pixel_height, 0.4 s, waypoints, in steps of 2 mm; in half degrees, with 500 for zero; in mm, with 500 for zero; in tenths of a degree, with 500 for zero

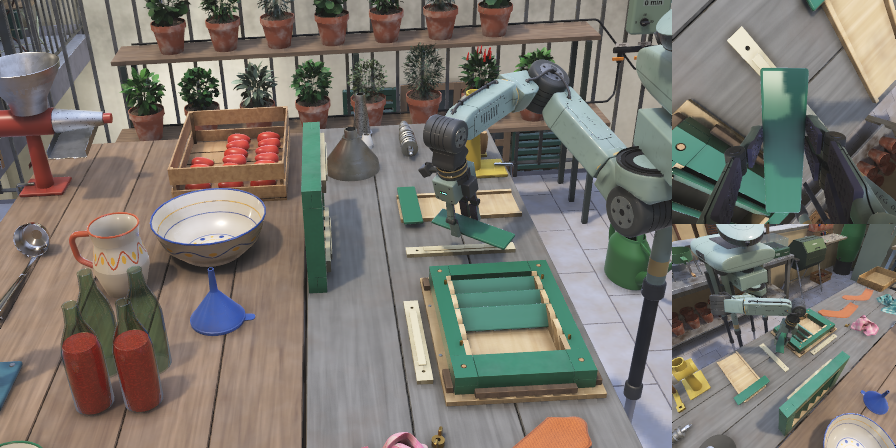R 236 875 1516, 20 95 23, 63 -31 71, 47. Base. Camera 1848, -2 50 87, 100 5 0

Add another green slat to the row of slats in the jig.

R479254487515452491492 B500500500
